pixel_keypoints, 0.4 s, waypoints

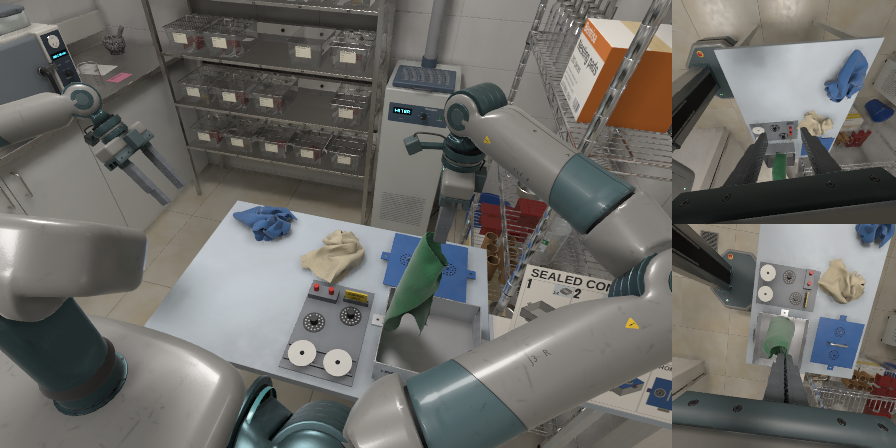R 205 21 743, -1 74 67, 26 -65 72, 2. L -407 -81 934, 54 71 46, 20 -64 74, 60. Base. Camera 912, 2 -74 -68

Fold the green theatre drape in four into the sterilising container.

R615424485602508484602494490 L292388498340432494322460494 B500500500
